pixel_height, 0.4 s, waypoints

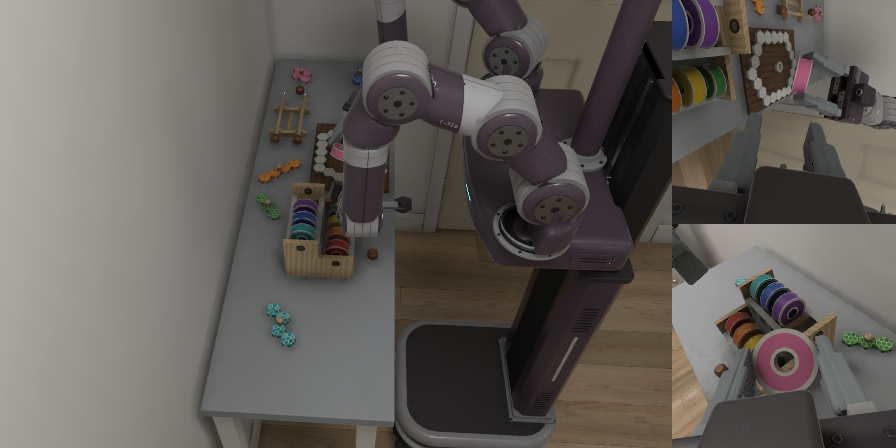R 18 921 1040, -52 45 -73, -82 -1 57, 55. L 28 879 889, -5 49 87, 28 -83 48, 40. Base. Camera 1106, 0 75 66, 100 0 0

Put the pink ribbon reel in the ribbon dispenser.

R348164202496480510490 L350181227 B500500500
